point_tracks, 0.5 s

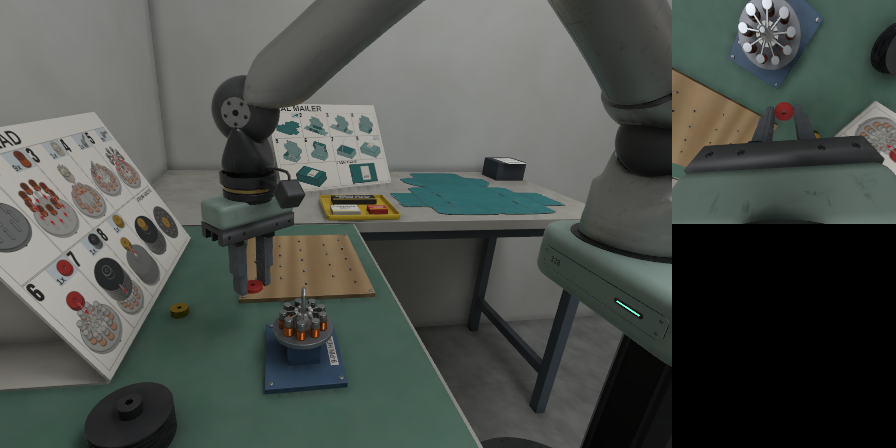R -115 77 512, -5 94 35, -67 23 -70, 27. Base. Camera 1133, 4 -94 -35
0: (248.3, 195.0, 0.470)
1: (265.1, 273.5, 0.528)
2: (236.6, 284.9, 0.495)
base: (0.000, 0.000, 0.000)

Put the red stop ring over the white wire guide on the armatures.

0: (299.4, 165.5, 0.405)
1: (310.0, 258.6, 0.463)
2: (287.2, 270.9, 0.431)
